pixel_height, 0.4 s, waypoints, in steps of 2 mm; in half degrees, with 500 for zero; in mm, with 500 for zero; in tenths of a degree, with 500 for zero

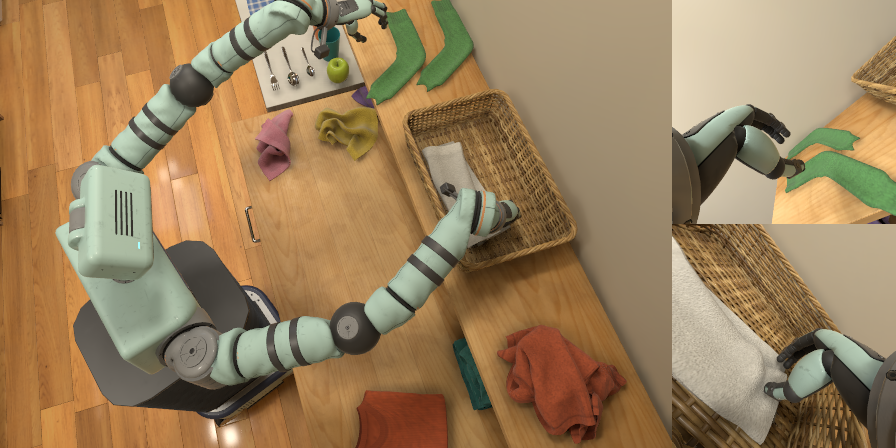R 293 937 378, 0 100 0, 92 0 39, 32, tips 12 17 104, 18 62 105, 3 62 105. L 50 793 768, 40 90 18, -82 44 -37, 36, tips 13 -15 104, 18 -64 105, 4 -63 105. Base. Camera 2130, -3 93 38, 100 4 0

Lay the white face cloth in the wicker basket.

R491224594500500500501t500500500i500500500m500501500 L371030668500500500499t500500500i500500500m500500500 B500500500
